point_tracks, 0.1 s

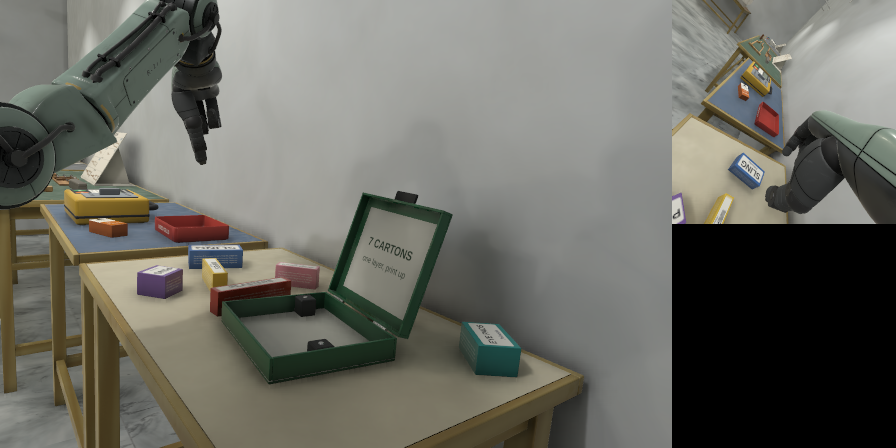R -250 -137 864, 8 91 40, -32 -36 88, 35, tips 20 19 149, 20 94 150, 8 52 90, -13 48 80. Base. Camera 274, 7 -98 -16
0: (184.3, 80.3, 0.816)
1: (199.1, 151.6, 0.840)
2: (197.1, 145.0, 0.888)
3: (0.020, 0.019, 0.149)
4: (0.020, 0.094, 0.150)
5: (0.008, 0.052, 0.090)
6: (-0.013, 0.048, 0.080)
base: (0.000, 0.000, 0.000)

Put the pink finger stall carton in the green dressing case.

0: (205.5, 107.8, 0.838)
1: (223.7, 175.4, 0.859)
2: (224.4, 169.1, 0.906)
3: (0.020, 0.022, 0.149)
4: (0.020, 0.089, 0.150)
5: (0.008, 0.053, 0.090)
6: (-0.013, 0.049, 0.080)
